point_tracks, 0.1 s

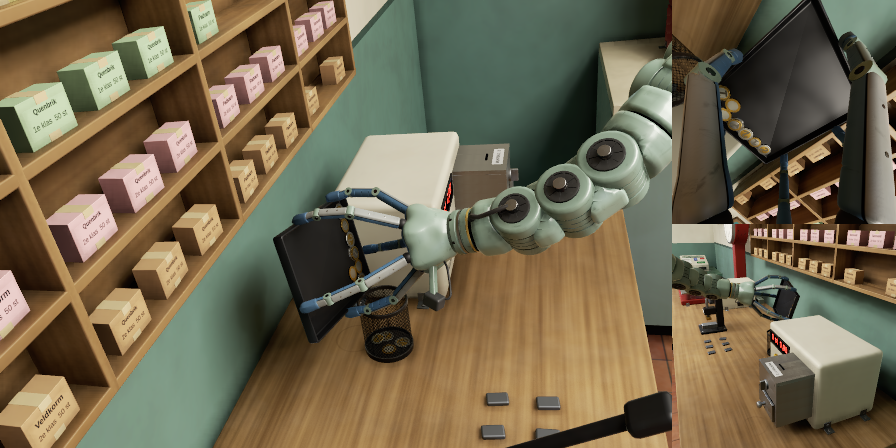R -6 44 957, -85 17 51, -30 -93 -20, 168, tips 0 -95 192, 110 -36 186, 51 71 191, -52 72 192, -103 -33 189. Camera 717, -16 -86 -49
0: (403.4, 240.7, 0.896)
1: (349.7, 310.2, 0.976)
2: (311.1, 193.3, 0.938)
3: (0.000, -0.095, 0.192)
4: (0.110, -0.036, 0.186)
5: (0.051, 0.071, 0.191)
6: (-0.052, 0.072, 0.192)
7: (-0.103, -0.033, 0.189)

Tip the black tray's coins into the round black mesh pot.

0: (405.1, 241.8, 0.896)
1: (349.0, 306.1, 0.974)
2: (314.5, 198.6, 0.939)
3: (0.001, -0.056, 0.196)
4: (0.102, -0.034, 0.190)
5: (0.044, 0.042, 0.194)
6: (-0.041, 0.053, 0.195)
7: (-0.103, -0.034, 0.189)
